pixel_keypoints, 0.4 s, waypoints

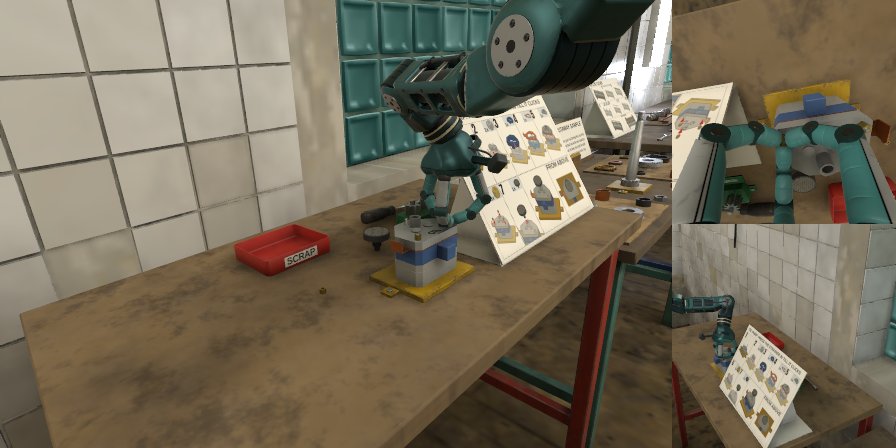R 197 1 708, 7 94 34, -100 7 1, 6, tips 0 -12 135, 9 5 135, -10 6 135. Base. Camera 346, -8 -94 -34

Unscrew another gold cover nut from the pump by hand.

R613396499616497507608502492t500500500i500499500m500499500 B500500500
